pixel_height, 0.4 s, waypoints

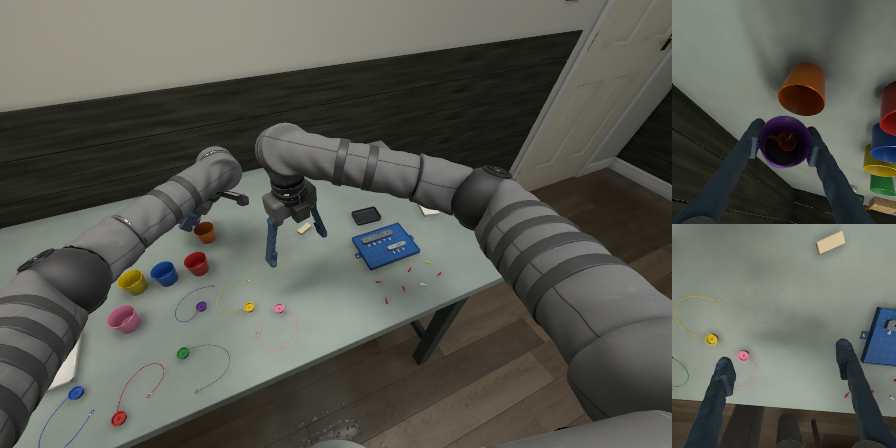R -89 511 426, 0 100 0, 78 0 63, 124. L -410 564 572, -61 78 18, -6 18 -98, 47. Camera 648, 0 72 69, 100 0 0

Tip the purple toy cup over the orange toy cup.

R296244137 L193217080494510536492
